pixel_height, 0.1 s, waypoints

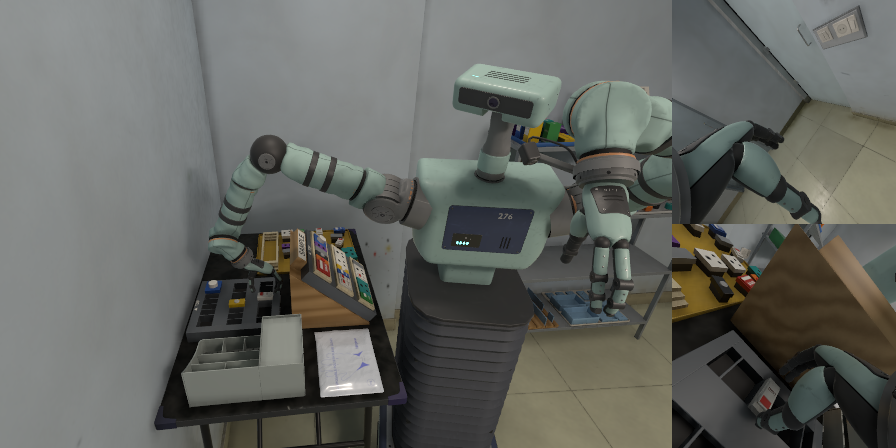R -205 714 931, 0 100 -1, 99 0 11, 53, tips 13 6 105, 18 72 105, 4 71 106. L 302 280 388, 0 100 0, 12 0 99, 81, tips 13 10 103, 18 -89 104, 3 -90 105. Base. Camera 783, 0 47 88, 100 -1 0

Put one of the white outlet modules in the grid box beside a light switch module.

R263283073501501500499t499502500i500500500m500500500 L581278502500500500500 B500500500
